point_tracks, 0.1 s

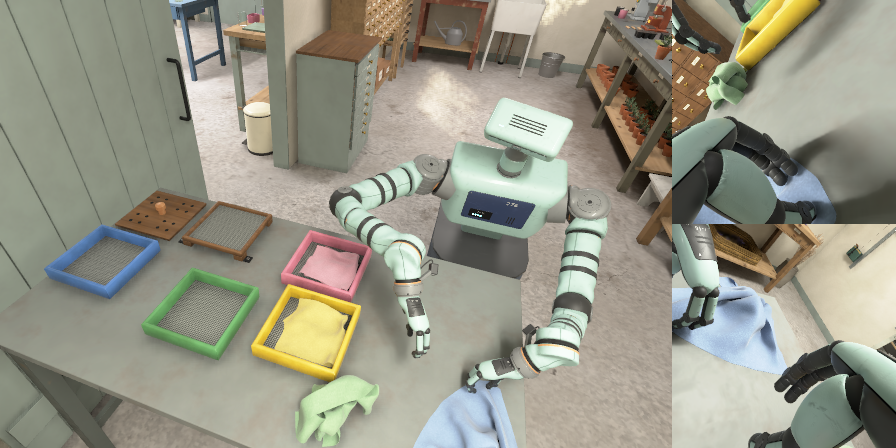R 176 264 876, -3 82 57, 19 57 -80, 40, tips 13 13 104, 18 66 105, 3 66 105. L 335 373 903, -9 77 63, 99 3 10, 25, tips 13 -20 104, 18 -57 105, 4 -58 105. Base. Camera 858, 4 -77 -63
0: (421.9, 303.3, 0.808)
1: (408.8, 330.4, 0.900)
2: (418.3, 352.0, 0.853)
3: (0.013, 0.013, 0.104)
4: (0.018, 0.066, 0.105)
5: (0.003, 0.066, 0.105)
10: (498.1, 355.7, 0.828)
11: (489.3, 384.6, 0.906)
12: (470.6, 384.8, 0.901)
13: (0.013, -0.020, 0.104)
14: (0.018, -0.057, 0.105)
15: (0.004, -0.058, 0.105)
base: (0.000, 0.000, 0.000)

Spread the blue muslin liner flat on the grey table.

0: (421.7, 303.8, 0.808)
1: (408.7, 330.8, 0.900)
2: (418.1, 352.4, 0.852)
3: (0.013, 0.014, 0.104)
10: (497.5, 357.4, 0.830)
11: (484.8, 386.1, 0.907)
12: (473.5, 386.1, 0.904)
13: (0.014, -0.033, 0.101)
14: (0.018, -0.049, 0.103)
15: (0.004, -0.053, 0.104)
